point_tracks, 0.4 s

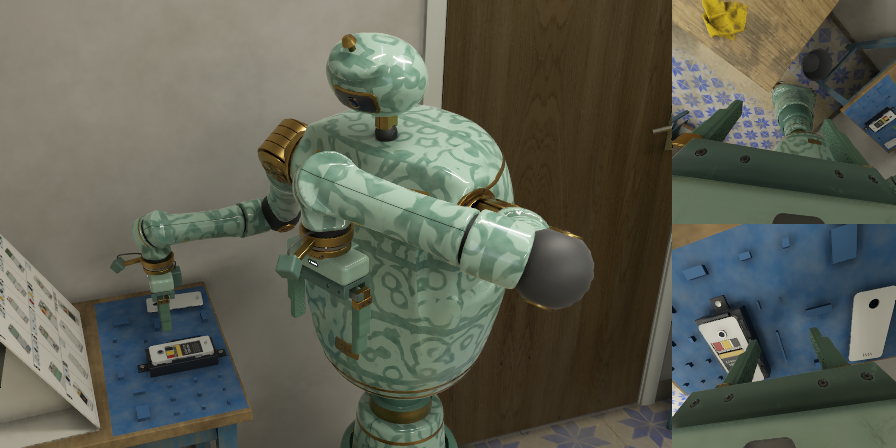R -375 202 1838, 1 89 45, -29 -43 86, 69. L -11 136 1138, 1 89 46, -69 -33 64, 110. Base. Camera 1074, -1 -89 -45
0: (157.7, 267.6, 1.784)
1: (165.8, 326.2, 1.800)
2: (161.0, 304.9, 1.876)
10: (325.8, 246.1, 1.083)
11: (295.0, 305.2, 1.180)
12: (361.3, 343.9, 1.096)
base: (0.000, 0.000, 0.000)

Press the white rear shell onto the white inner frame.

0: (163.7, 245.2, 1.875)
1: (170.7, 301.3, 1.891)
2: (167.2, 281.6, 1.968)
10: (325.6, 246.5, 1.083)
11: (294.9, 305.5, 1.180)
12: (361.1, 344.2, 1.096)
